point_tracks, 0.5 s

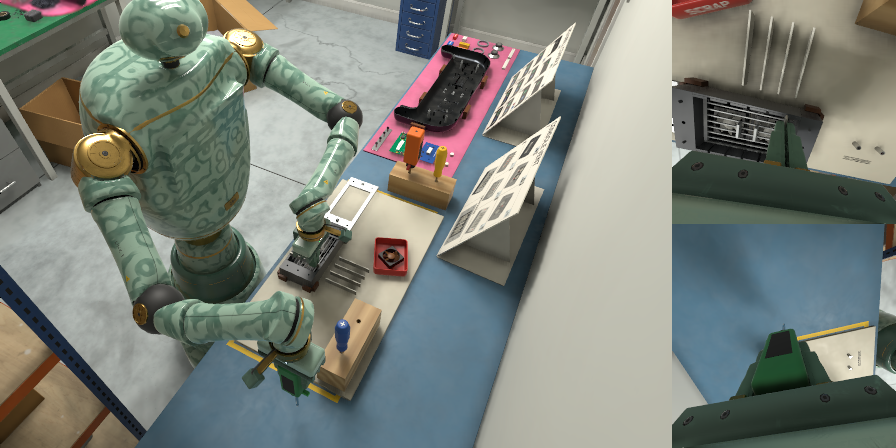R -79 285 900, -1 66 76, -88 -36 30, 42. L -57 95 1231, 1 64 77, -47 68 -56, 2. Base. Camera 1057, 1 -66 -75
0: (289.6, 344.7, 0.809)
1: (307.4, 381.8, 0.891)
2: (279.3, 366.7, 0.909)
10: (310.7, 230.8, 1.139)
11: (310.8, 263.1, 1.225)
12: (315.0, 256.9, 1.237)
base: (0.000, 0.000, 0.000)

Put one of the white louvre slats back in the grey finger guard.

0: (289.3, 344.6, 0.808)
1: (304.8, 380.5, 0.891)
2: (281.4, 367.9, 0.907)
10: (311.9, 232.0, 1.147)
11: (311.5, 264.4, 1.232)
12: (315.3, 258.9, 1.244)
